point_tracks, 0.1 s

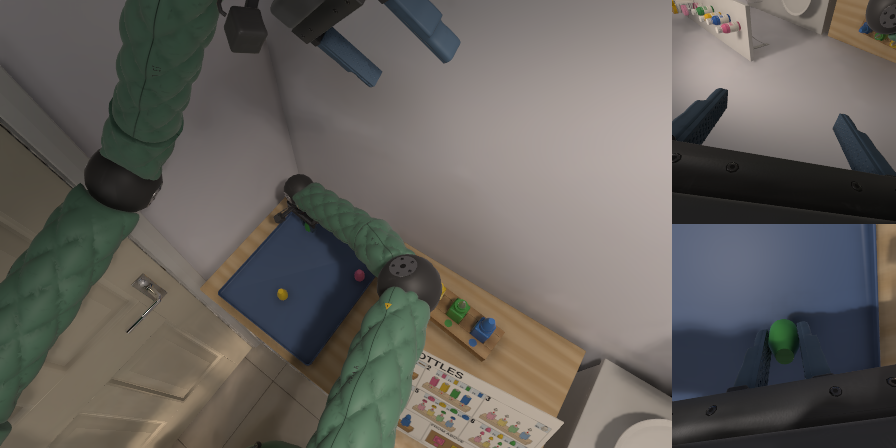R -88 5 1294, 7 49 87, -73 -57 37, 28. L 62 -157 381, 76 46 45, -44 -14 89, 110. Base. Camera 1169, -6 -49 -87
0: (302.9, 205.1, 1.189)
1: (313.2, 228.6, 1.285)
2: (302.9, 220.2, 1.303)
10: (299.4, -34.7, 0.327)
11: (365.5, 73.0, 0.438)
12: (446.6, 41.2, 0.323)
base: (0.000, 0.000, 0.000)

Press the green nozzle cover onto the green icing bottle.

0: (313.9, 206.5, 1.151)
1: (322.6, 229.9, 1.248)
2: (313.7, 222.9, 1.263)
10: (300.3, -34.5, 0.326)
11: (366.2, 73.3, 0.437)
12: (447.8, 41.7, 0.322)
